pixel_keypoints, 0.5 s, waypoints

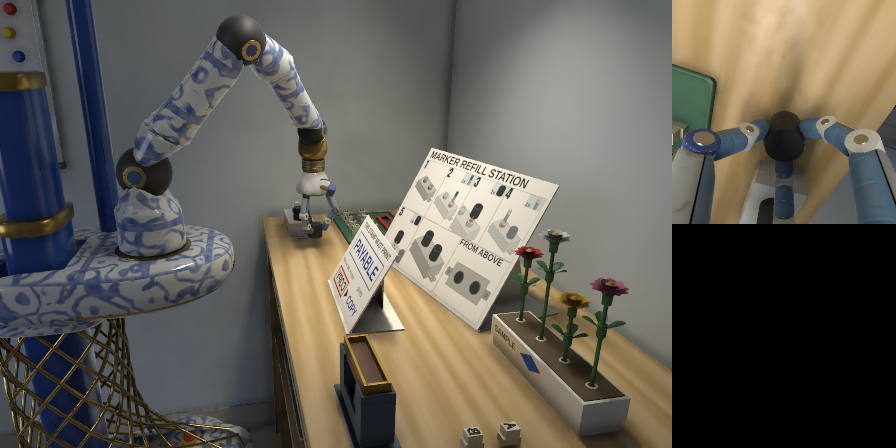R -56 4 1369, 1 95 31, -100 2 -1, 32, tips 0 -24 146, 22 12 146, -20 12 146. Base. Camera 488, 0 -95 -31

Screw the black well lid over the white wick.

R471389523477454529466457514t500517492i478487488m520488489 B500500500
